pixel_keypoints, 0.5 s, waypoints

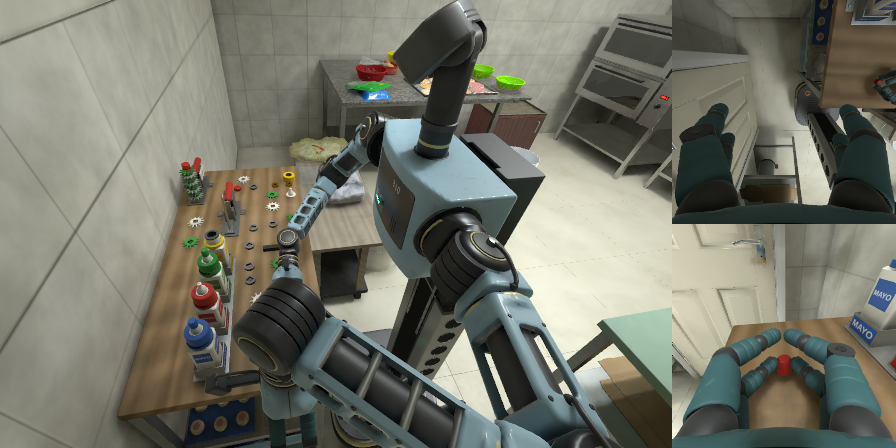R -129 236 800, 6 81 -58, -100 1 -8, 2, tips 19 -10 129, 19 7 129, -19 15 131, -19 -14 131. L -62 260 439, -4 75 67, -18 -66 73, 112, tips 19 66 131, 19 -66 131, -19 -66 131, -19 66 131. Base. Camera 1628, 5 -75 -66

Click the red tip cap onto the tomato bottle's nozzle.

R452579518453640518448640519t500502499i500497499m500489496r500510496 L451715500 B500500500
